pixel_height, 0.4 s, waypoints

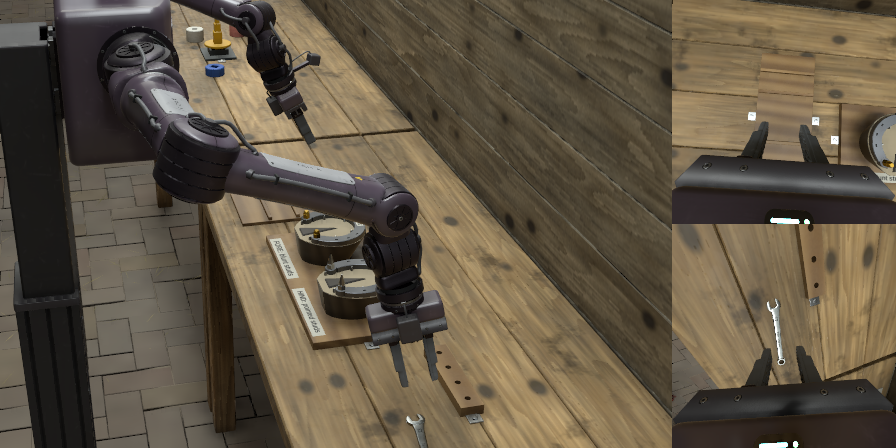R 138 904 1285, 23 97 -10, 97 -22 10, 34. L -51 859 2128, 41 90 10, 25 -1 -97, 44. Camera 1029, 1 45 89, 100 -2 0

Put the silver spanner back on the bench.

R417365140494500487500 L306133170
